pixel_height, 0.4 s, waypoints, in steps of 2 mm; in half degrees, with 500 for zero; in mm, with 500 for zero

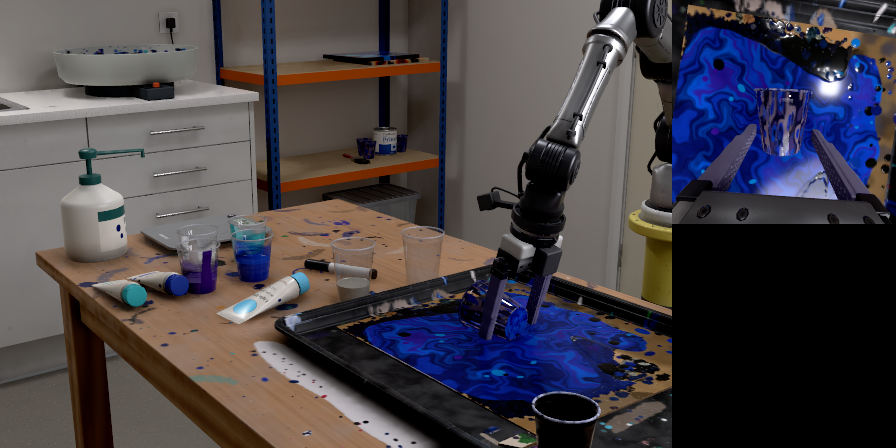R 233 457 1143, -16 97 20, 80 0 60, 80. Camera 1284, 0 26 96, 100 2 0

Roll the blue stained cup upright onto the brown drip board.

R500317414455497465500
